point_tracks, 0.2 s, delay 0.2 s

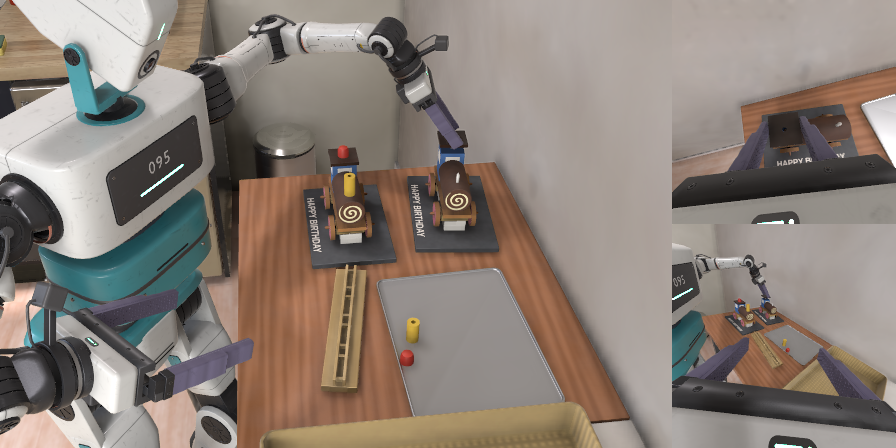R -159 121 856, 64 -15 76, 75 36 -56, 128. L 248 -191 1505, 57 66 49, -1 60 -80, 58. Base. Camera 929, -2 -80 -60
0: (115.5, 352.4, 0.765)
1: (164.6, 298.1, 0.897)
2: (244.0, 351.9, 0.814)
10: (423.3, 90.1, 1.446)
11: (454.7, 142.0, 1.474)
12: (450.2, 123.4, 1.536)
base: (0.000, 0.000, 0.000)

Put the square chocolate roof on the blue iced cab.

10: (422.9, 95.6, 1.454)
11: (454.1, 147.0, 1.482)
12: (449.8, 128.6, 1.543)
